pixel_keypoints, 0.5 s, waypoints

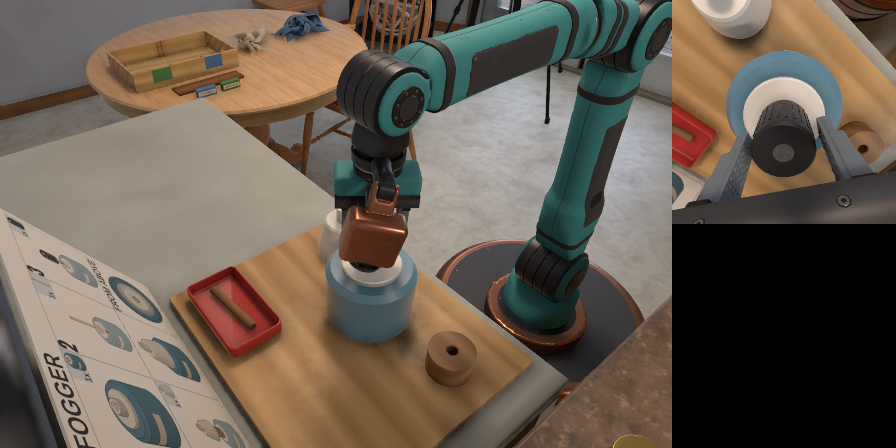R 53 22 715, 0 77 64, 100 -1 1, 61. Camera 635, -1 -77 -63

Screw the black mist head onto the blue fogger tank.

R540417501520543465551500534
